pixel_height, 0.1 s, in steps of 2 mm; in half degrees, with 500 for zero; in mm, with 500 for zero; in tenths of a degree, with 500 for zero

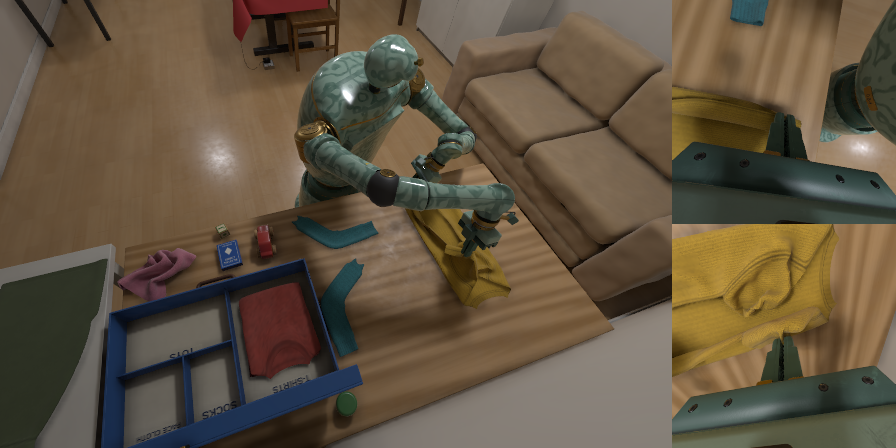R 427 805 432, -3 97 -23, 34 -20 -92, 3. L 298 860 719, -47 87 -15, -31 0 95, 3. Base. Camera 1677, 3 84 54, 100 -4 0

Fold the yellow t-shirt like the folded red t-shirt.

R471250431497494500498 L409188406498500506497 B500500500
